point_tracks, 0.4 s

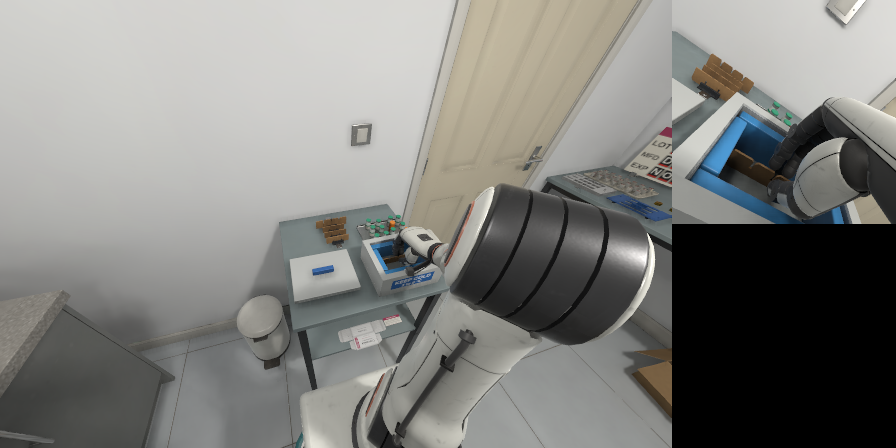R 241 118 835, -8 52 85, -21 -84 50, 12, tips 21 50 177, 34 83 179, 9 83 178, -14 57 90, -31 57 82. Base. Camera 710, 0 -76 -65
0: (411.6, 240.0, 0.733)
1: (401.2, 258.6, 0.827)
2: (398.2, 250.7, 0.843)
3: (0.021, 0.050, 0.177)
4: (0.034, 0.083, 0.179)
5: (0.009, 0.083, 0.178)
6: (-0.014, 0.057, 0.090)
7: (-0.031, 0.057, 0.082)
base: (0.000, 0.000, 0.000)

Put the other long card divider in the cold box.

0: (413.7, 243.3, 0.727)
1: (400.3, 256.4, 0.832)
2: (397.8, 248.0, 0.843)
4: (0.034, 0.084, 0.179)
6: (-0.014, 0.057, 0.093)
7: (-0.030, 0.055, 0.084)
